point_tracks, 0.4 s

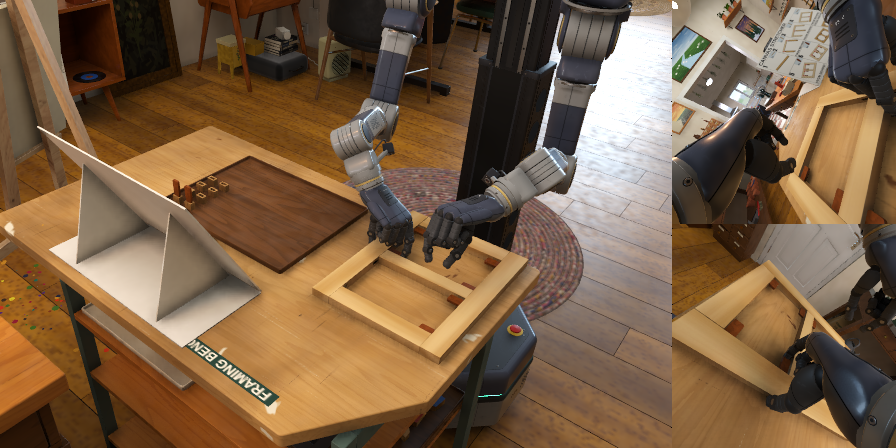R 109 48 1287, -10 86 51, 78 38 -50, 42, tips 15 8 125, 15 86 126, 6 44 66, -9 40 59, -21 39 54. L 185 61 1103, -36 92 14, 89 29 34, 12, tips 15 -28 124, 15 -66 125, 7 -43 74, -10 -40 66, -22 -38 59. Base. Camera 778, 3 -82 -56
0: (395.7, 195.4, 1.226)
1: (375.3, 240.0, 1.302)
2: (399.7, 251.9, 1.272)
3: (0.015, 0.008, 0.125)
4: (0.015, 0.086, 0.126)
5: (0.006, 0.044, 0.066)
6: (-0.009, 0.040, 0.059)
7: (-0.021, 0.039, 0.054)
10: (464.0, 194.8, 1.086)
11: (445.4, 259.5, 1.108)
12: (430.5, 254.6, 1.098)
13: (0.015, -0.028, 0.124)
14: (0.015, -0.066, 0.125)
15: (0.007, -0.043, 0.074)
16: (-0.010, -0.040, 0.066)
17: (-0.022, -0.038, 0.059)
base: (0.000, 0.000, 0.000)

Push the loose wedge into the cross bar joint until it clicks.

0: (395.7, 195.3, 1.225)
1: (374.2, 239.3, 1.303)
2: (400.8, 252.3, 1.270)
3: (0.015, 0.003, 0.125)
4: (0.015, 0.090, 0.126)
6: (-0.010, 0.040, 0.059)
7: (-0.021, 0.039, 0.053)
10: (463.9, 194.8, 1.086)
11: (445.2, 259.5, 1.108)
12: (430.5, 254.6, 1.098)
14: (0.015, -0.065, 0.125)
17: (-0.021, -0.039, 0.058)
